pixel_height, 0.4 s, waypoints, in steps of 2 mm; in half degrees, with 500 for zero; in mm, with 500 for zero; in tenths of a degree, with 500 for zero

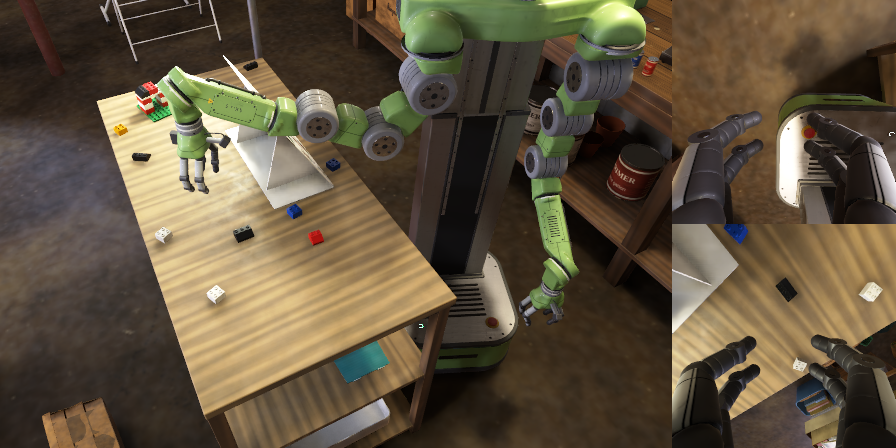R -344 870 977, 0 100 0, -16 0 -99, 61, tips 19 -38 146, 18 38 147, -18 38 147, -18 -38 146. L 611 1423 919, 0 100 0, -100 0 -5, 49, tips 18 33 146, 18 -33 146, -18 -33 146, -18 33 146. Base. Camera 1865, -1 73 68, 100 2 0

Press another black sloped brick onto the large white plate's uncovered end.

R202176498500500500499t500500500i500500500m500500500r500501500 L536316221500500500501t500500500i500499500m500499500r500501500 B511505500
